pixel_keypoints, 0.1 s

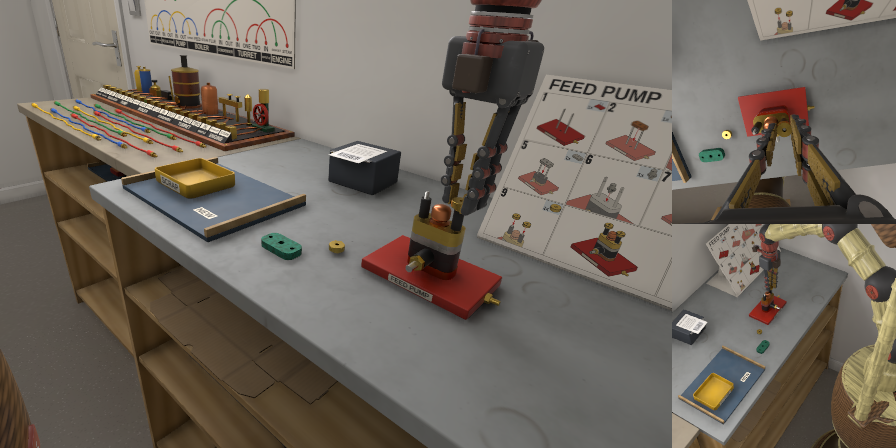R 163 -41 529, -6 89 45, 67 37 -64, 22. Camera 1194, 6 -89 -45

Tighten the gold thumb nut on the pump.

R646307499608441506644461492
